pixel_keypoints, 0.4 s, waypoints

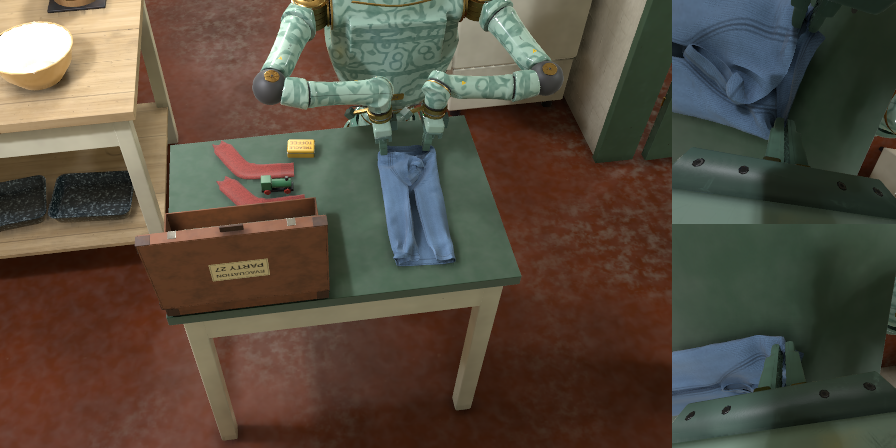R 137 -216 2136, 12 66 74, -8 -73 67, 7. L 260 -228 2143, -8 67 73, -7 -74 67, 3. Base. Camera 1542, -2 -64 -77

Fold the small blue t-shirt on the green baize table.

R543327485547380486545368488 L597320485589365486590370489 B500500500
